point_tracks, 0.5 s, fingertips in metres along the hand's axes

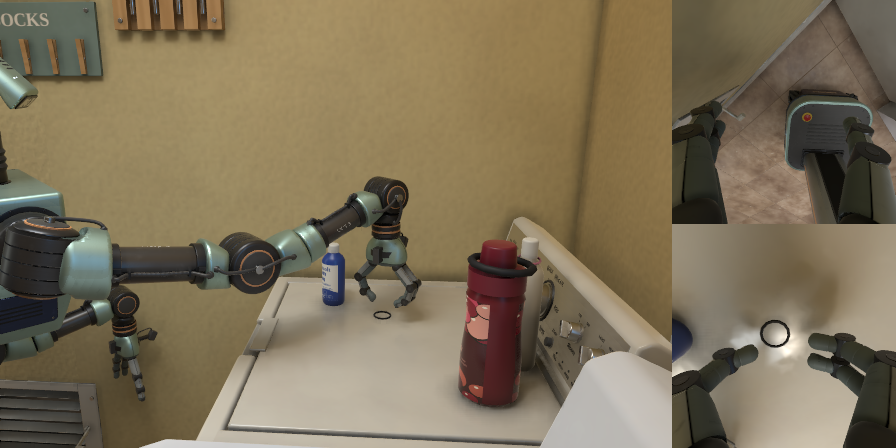R 108 167 1152, 3 97 25, 84 11 -53, 49, tips 0 -35 132, 12 31 131, -12 31 131. L -545 422 1435, 0 97 26, 65 20 -73, 126, tips 0 75 145, 12 -74 147, -12 -74 147. Camera 1413, 0 -97 -26
0: (385.1, 247.7, 1.122)
1: (371.4, 298.6, 1.170)
2: (400.1, 304.6, 1.134)
3 thumb: (0.000, -0.035, 0.132)
4 index: (0.012, 0.031, 0.131)
5 middle: (-0.012, 0.031, 0.131)
10: (125.2, 340.9, 1.404)
11: (140.2, 393.9, 1.382)
12: (119.7, 371.1, 1.489)
13 thumb: (0.000, 0.075, 0.145)
14 index: (0.012, -0.074, 0.147)
15 middle: (-0.012, -0.074, 0.147)

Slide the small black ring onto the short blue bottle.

0: (383.7, 248.3, 1.134)
1: (368.7, 298.9, 1.178)
2: (396.1, 304.0, 1.152)
3 thumb: (0.000, -0.031, 0.131)
4 index: (0.012, 0.029, 0.130)
5 middle: (-0.012, 0.028, 0.130)
10: (125.2, 341.0, 1.404)
11: (140.3, 393.9, 1.382)
12: (119.7, 371.1, 1.489)
